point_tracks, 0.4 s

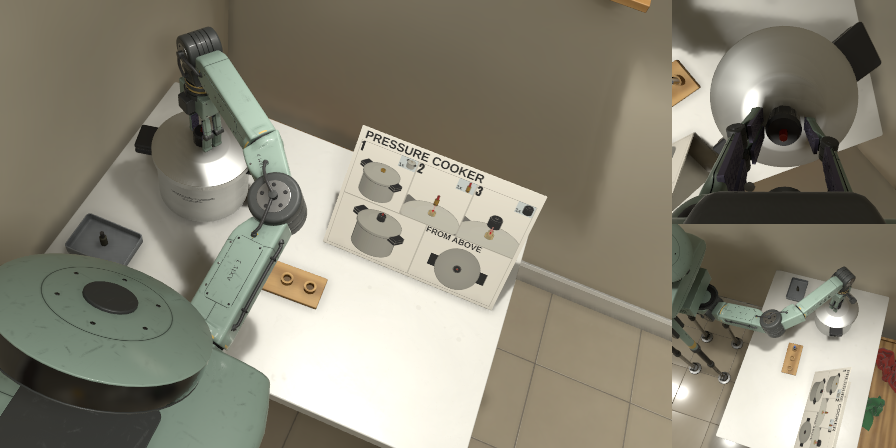R -290 -200 1579, -13 55 83, -65 -67 35, 52. Base. Camera 2185, 13 -55 -83
0: (200.5, 93.3, 1.480)
1: (211.9, 142.0, 1.567)
2: (192.4, 121.2, 1.592)
base: (0.000, 0.000, 0.000)

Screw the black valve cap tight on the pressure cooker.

0: (201.0, 93.5, 1.480)
1: (219.1, 131.8, 1.585)
2: (185.5, 131.5, 1.574)
